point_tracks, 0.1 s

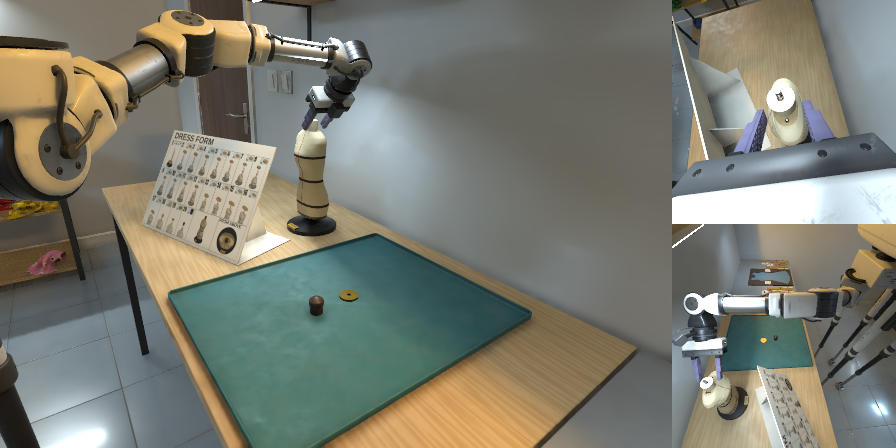R -56 -270 1041, -44 43 79, 80 -21 56, 51. Base. Camera 447, 2 -93 -37
0: (333.9, 91.7, 0.947)
1: (303.3, 123.9, 1.021)
2: (325.0, 122.1, 1.061)
base: (0.000, 0.000, 0.000)

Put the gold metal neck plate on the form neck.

0: (344.2, 90.1, 0.914)
1: (312.0, 124.0, 0.987)
2: (333.9, 122.2, 1.028)
